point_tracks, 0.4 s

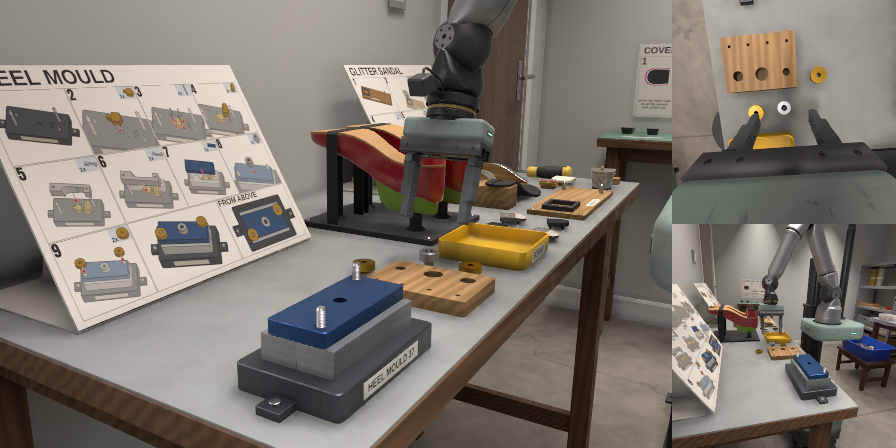R 130 -16 826, -17 99 -3, -84 -13 53, 70. Camera 1060, -1 -97 -24
0: (448.8, 120.9, 0.829)
1: (466.5, 214.7, 0.802)
2: (403.4, 206.8, 0.850)

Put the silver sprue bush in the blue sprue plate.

0: (443.6, 150.0, 0.828)
1: (451.0, 243.4, 0.808)
2: (407.7, 236.8, 0.841)
